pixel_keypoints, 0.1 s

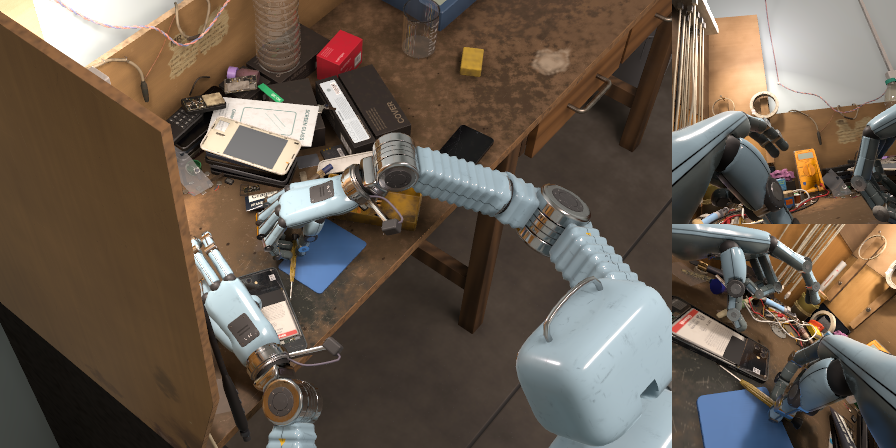R -70 40 1692, -1 61 79, -100 5 -6, 3, tips 18 79 127, 24 98 127, 5 97 127, -11 109 123, -28 111 106. L -165 76 1599, -11 -27 96, 60 75 28, 108, tips 14 -29 126, 25 -155 128, 6 -155 127, -9 -63 72, -21 -61 62. Camera 2145, 0 -61 -79

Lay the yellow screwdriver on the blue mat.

R455463498461533498451533498t501507498i500497499m500495498r500500499l501500500 L394610500t500500500r500500500l501500500
